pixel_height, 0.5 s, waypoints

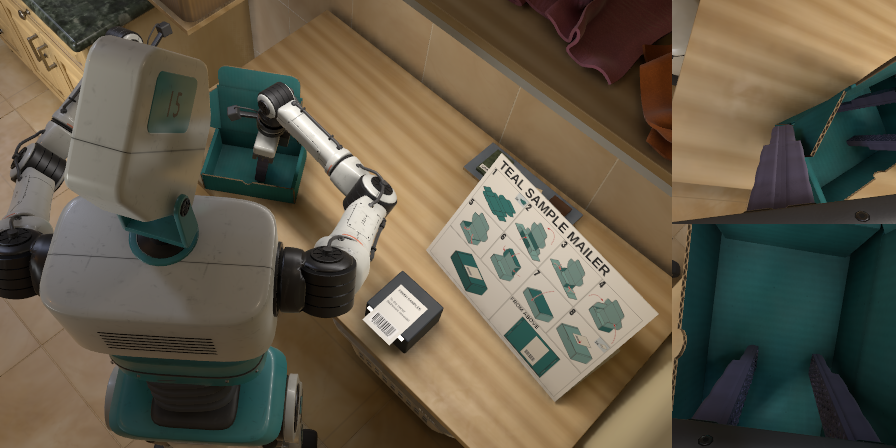R -143 1414 956, -17 98 3, 18 0 98, 54. L -289 1303 1035, 44 89 8, 83 -38 -41, 0. Base. Camera 1430, 2 87 49, 100 -2 0

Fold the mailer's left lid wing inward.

R263166009500500500501 L217119133527486490500 B500500500
